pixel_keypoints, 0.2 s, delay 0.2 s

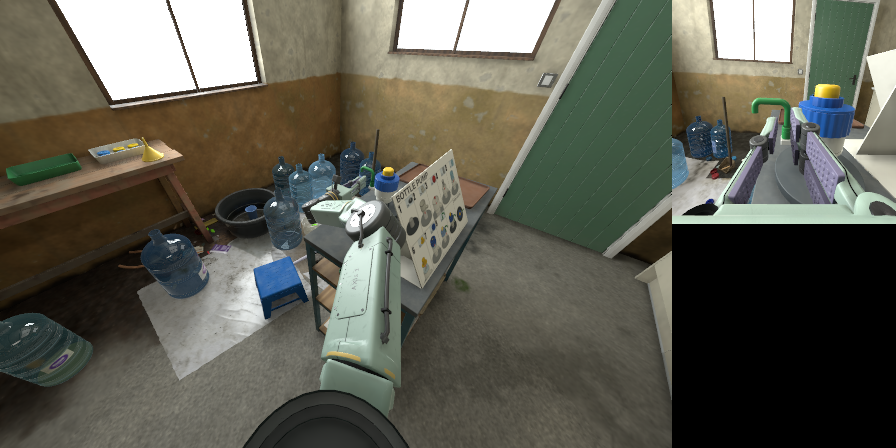R 95 -170 897, 69 -51 50, 72 42 -56, 16. Base. Camera 584, 0 -76 -65

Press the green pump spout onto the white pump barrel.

R492450436507424455523434425 B500500500
